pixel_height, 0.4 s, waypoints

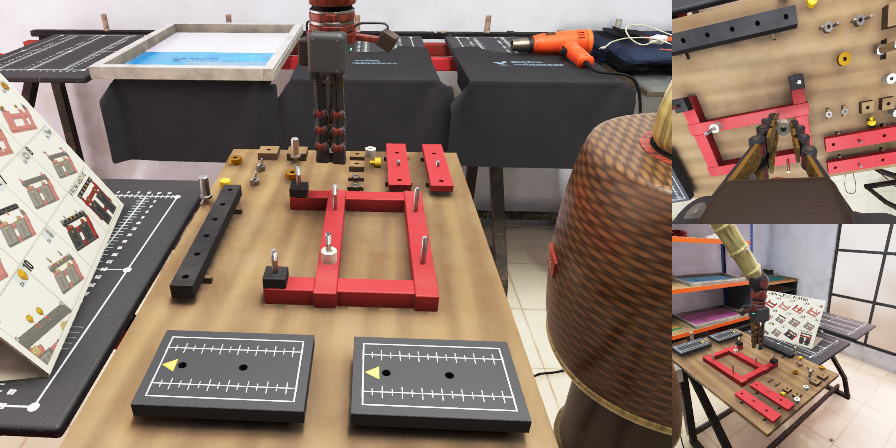R -6 319 800, 0 100 1, 21 -1 98, 19. Camera 461, 0 50 87, 100 1 0

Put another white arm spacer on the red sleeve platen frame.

R334154136500500500494
